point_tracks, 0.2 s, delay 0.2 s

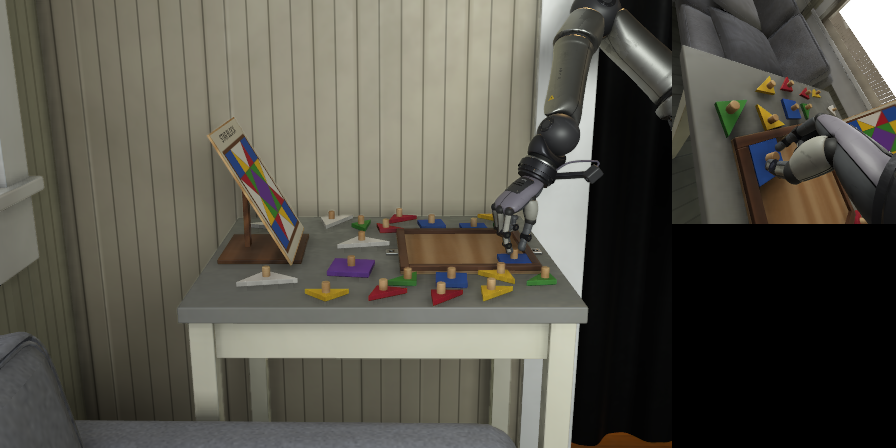R 298 37 1235, 2 96 26, -87 15 -46, 8, tips 12 24 104, 13 51 105, 6 38 53, -9 36 48. Base. Camera 406, -2 -96 -27
0: (517.0, 174.4, 1.203)
1: (520.4, 243.9, 1.241)
2: (507.6, 246.6, 1.228)
3: (0.012, 0.024, 0.104)
4: (0.013, 0.051, 0.105)
5: (0.006, 0.038, 0.053)
6: (-0.009, 0.036, 0.048)
base: (0.000, 0.000, 0.000)

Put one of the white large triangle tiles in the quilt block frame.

0: (517.9, 159.9, 1.197)
1: (523.1, 229.9, 1.236)
2: (506.6, 233.2, 1.220)
3: (0.012, 0.019, 0.104)
4: (0.012, 0.059, 0.105)
5: (0.006, 0.037, 0.057)
6: (-0.009, 0.034, 0.054)
